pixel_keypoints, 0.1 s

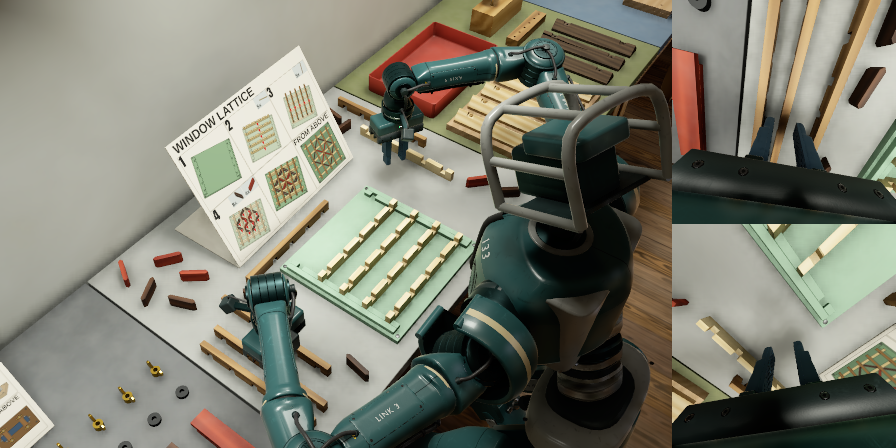R 134 -155 1607, 1 68 74, -91 31 -27, 28. L -104 250 1267, 2 68 74, 62 -59 52, 28. Base. Camera 1161, -1 -67 -74

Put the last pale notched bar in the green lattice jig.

R565325514569380515553392512 L436648500 B500500500
